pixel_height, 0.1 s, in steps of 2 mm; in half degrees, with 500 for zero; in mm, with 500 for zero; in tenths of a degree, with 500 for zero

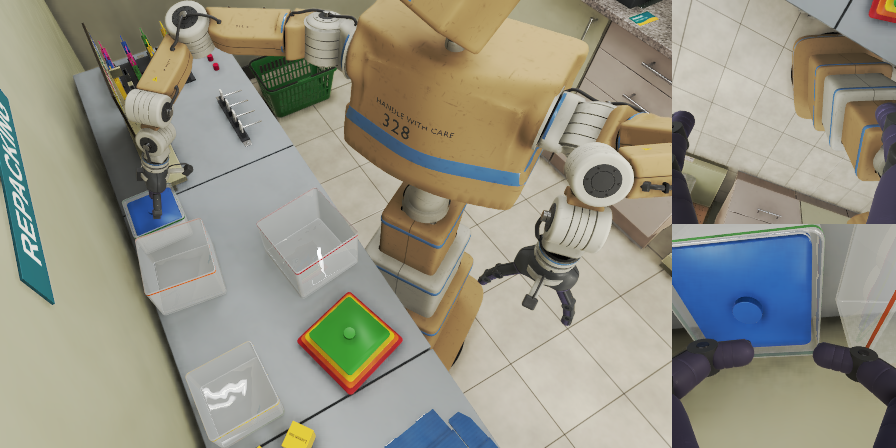R -499 967 710, -33 94 -11, 33 0 -94, 38, tips 0 -28 130, 0 27 131. L 301 773 350, 0 100 0, -85 0 53, 126, tips 0 75 146, 0 -74 147. Base. Camera 1925, -3 83 55, 100 4 0

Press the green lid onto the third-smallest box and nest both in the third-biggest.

R165216481500484501499t500500500i500500500 L524298576 B500500500
